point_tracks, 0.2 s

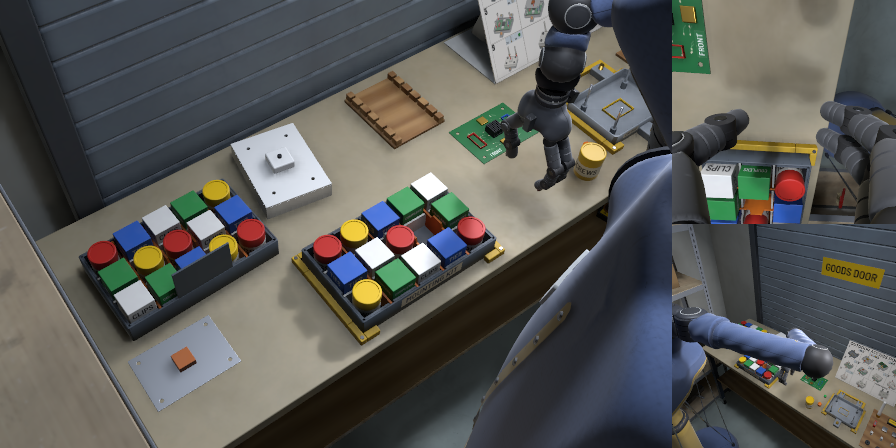R 384 -119 1525, -2 62 79, 59 64 -49, 71, tips 0 -48 176, 15 46 178, -15 46 178. Base. Camera 1268, 0 -61 -79
0: (542.2, 119.5, 1.431)
1: (512.3, 149.5, 1.548)
2: (545.1, 177.3, 1.503)
3: (0.000, -0.048, 0.176)
4: (0.015, 0.046, 0.178)
5: (-0.015, 0.046, 0.178)
base: (0.000, 0.000, 0.000)

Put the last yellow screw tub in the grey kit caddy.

0: (565.2, 109.6, 1.448)
1: (534.0, 139.8, 1.565)
2: (567.1, 167.1, 1.520)
